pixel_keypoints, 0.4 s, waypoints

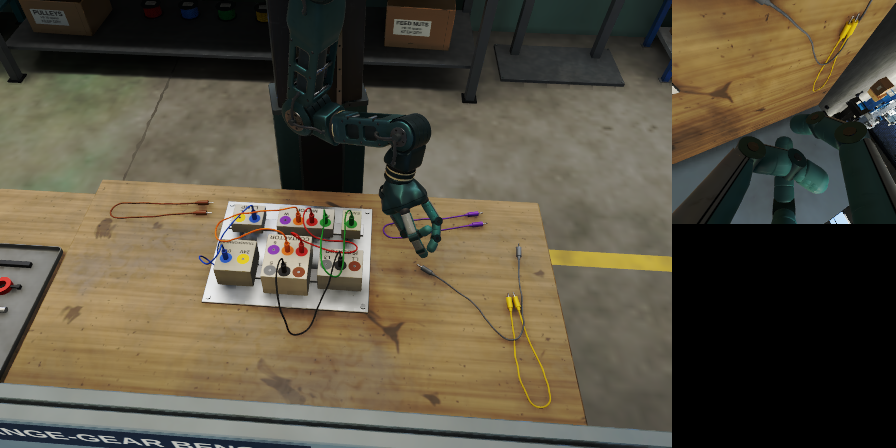R 179 52 1093, 37 92 12, 66 -17 -73, 24, tips 0 29 107, 14 8 151, -14 8 151. Base. Camera 1866, 0 -63 -77

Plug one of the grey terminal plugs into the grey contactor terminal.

R568456508578537515595536507t500501499i501501501m499501501 B500500500
